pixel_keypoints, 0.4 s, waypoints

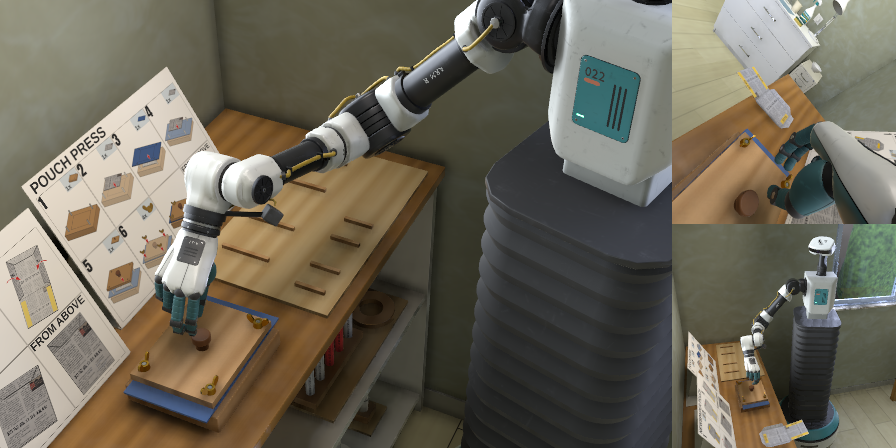R -221 145 1515, -13 79 60, -26 56 -79, 26, tips 16 27 125, 23 68 126, 6 67 125, -10 40 66, -22 39 59. Base. Camera 2001, -1 -77 -63

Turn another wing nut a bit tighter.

R359578480359652481361683481t501500500i500500500m500499500r500500500l500500500 B500500500
